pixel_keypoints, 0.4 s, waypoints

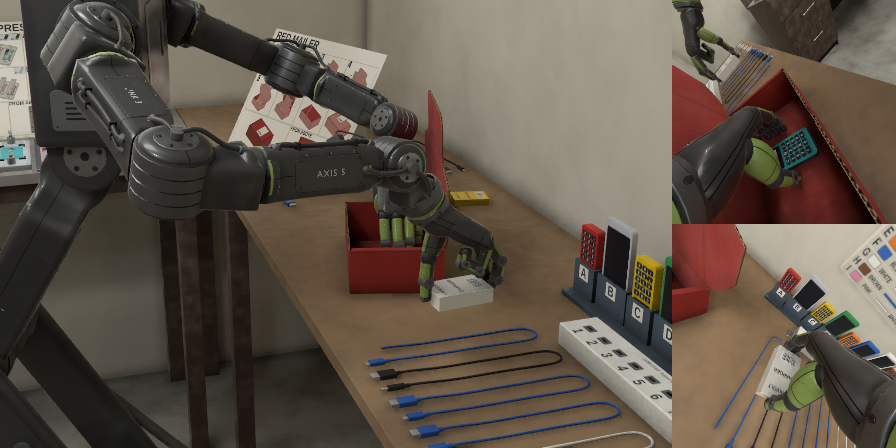R 167 88 1403, 0 94 35, 93 -12 33, 77, tips 15 2 125, 24 94 126, 7 95 125, -10 42 56, -22 42 51. L 89 48 1715, 1 94 35, -3 -35 94, 67, tips 15 -6 125, 21 -87 126, 4 -89 125, -13 -87 122, -28 -89 109. Base. Camera 1471, -1 -94 -35

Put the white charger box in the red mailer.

R622471500592599502644586498t503545494i499476500m499476497r500500501l500500500 L553381486549470488554498484t500503500i500497500m500499500r500497500l500497499 B500500500
